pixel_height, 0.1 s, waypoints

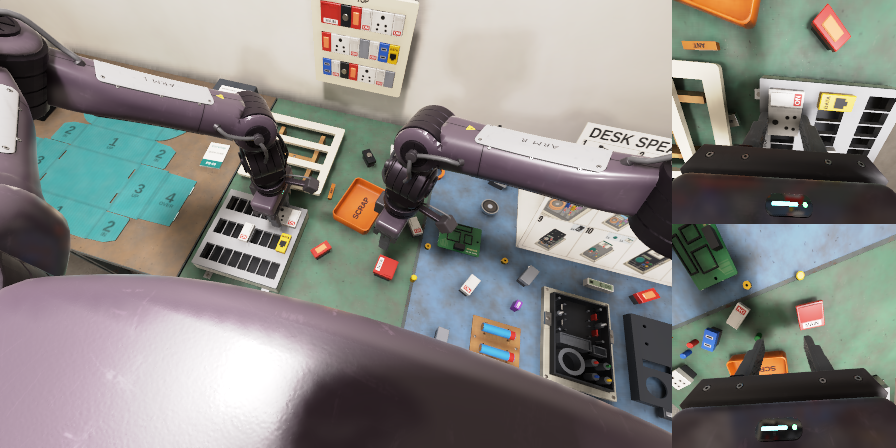R 120 626 302, 0 100 0, -54 0 -84, 56. L -131 661 371, 0 100 0, -30 0 -95, 44. Base. Camera 716, 0 89 46, 100 0 0

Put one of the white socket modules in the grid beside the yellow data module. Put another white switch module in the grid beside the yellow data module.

R390231088500499500500 L279211059499499500490 B500500500
